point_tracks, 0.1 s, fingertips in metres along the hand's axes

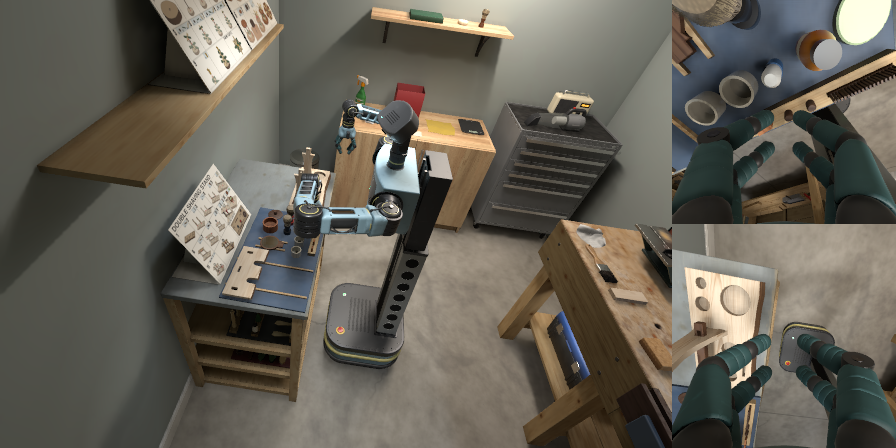R 44 -378 1815, -11 73 68, 99 3 12, 25, tips 19 -20 131, 19 21 131, -19 20 131, -19 -21 131. L -100 7 1555, 1 80 60, 60 -49 64, 18, tips 19 16 131, 19 -18 131, -19 -18 131, -19 17 131. Base. Camera 1155, 11 -73 -67
0: (346.6, 127.3, 1.734)
1: (339.2, 148.5, 1.812)
2: (347.9, 149.0, 1.817)
3 thumb: (0.019, -0.020, 0.131)
4 index: (0.019, 0.021, 0.131)
5 middle: (-0.019, 0.020, 0.131)
6 ring: (-0.019, -0.021, 0.131)
10: (310.7, 201.7, 1.483)
11: (314.8, 222.6, 1.567)
12: (309.4, 226.8, 1.543)
13 thumb: (0.019, 0.016, 0.131)
14 index: (0.019, -0.018, 0.131)
15 middle: (-0.019, -0.018, 0.131)
16 ring: (-0.019, 0.017, 0.131)
base: (0.000, 0.000, 0.000)

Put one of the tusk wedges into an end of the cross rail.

0: (346.7, 127.3, 1.733)
1: (339.3, 148.5, 1.812)
2: (348.0, 149.0, 1.817)
4 index: (0.019, 0.021, 0.132)
5 middle: (-0.019, 0.021, 0.131)
10: (310.8, 202.0, 1.493)
11: (314.7, 222.4, 1.578)
12: (309.1, 226.7, 1.554)
13 thumb: (0.019, 0.017, 0.131)
14 index: (0.019, -0.017, 0.131)
15 middle: (-0.019, -0.017, 0.131)
